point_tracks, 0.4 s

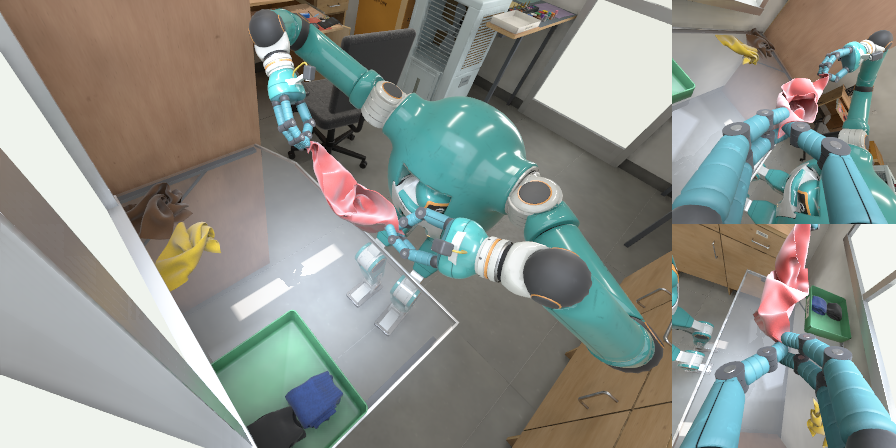R -69 -175 688, 30 94 13, -55 29 -78, 0, tips 0 -4 144, 12 5 146, -12 -1 145. L 107 10 554, -70 -24 67, 28 -96 -6, 0, tips 0 4 145, 12 -2 147, -12 0 146. Base. Camera 1574, 12 -61 -78
0: (284.4, 85.2, 0.672)
1: (305.5, 140.8, 0.696)
2: (299.6, 141.7, 0.681)
3: (0.000, -0.004, 0.144)
4: (0.012, 0.005, 0.146)
5: (-0.012, -0.001, 0.145)
10: (464.4, 249.2, 0.474)
11: (398.5, 223.0, 0.554)
12: (395.2, 234.0, 0.555)
13: (0.000, 0.004, 0.145)
14: (0.012, -0.002, 0.147)
15: (-0.012, 0.000, 0.146)
base: (0.000, 0.000, 0.000)

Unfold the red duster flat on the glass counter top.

0: (289.6, 102.5, 0.698)
1: (311.7, 154.6, 0.714)
2: (304.8, 156.1, 0.701)
3: (0.000, 0.015, 0.133)
4: (0.012, -0.012, 0.137)
5: (-0.012, -0.013, 0.137)
10: (475.4, 237.9, 0.430)
11: (405.2, 214.0, 0.517)
12: (403.6, 226.1, 0.521)
13: (0.000, -0.019, 0.131)
14: (0.012, 0.018, 0.136)
15: (-0.012, 0.017, 0.136)
